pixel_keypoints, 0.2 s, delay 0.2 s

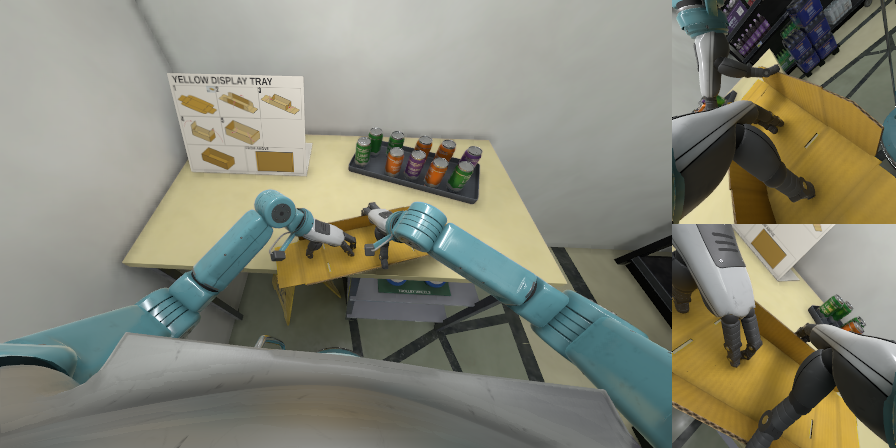R 101 44 603, -4 61 79, -20 -78 59, 96, tips 16 -37 105, 21 130 107, 5 129 109. L -15 80 616, 3 56 83, -100 8 -2, 96, tips 17 8 123, 21 -106 124, 2 -104 126. Base. Camera 1419, 0 -57 -82

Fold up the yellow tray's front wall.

R554495434544558484532496450t496502502i499499500m499500500 L492507504473546498511541504t497498500m502507502 B500500500
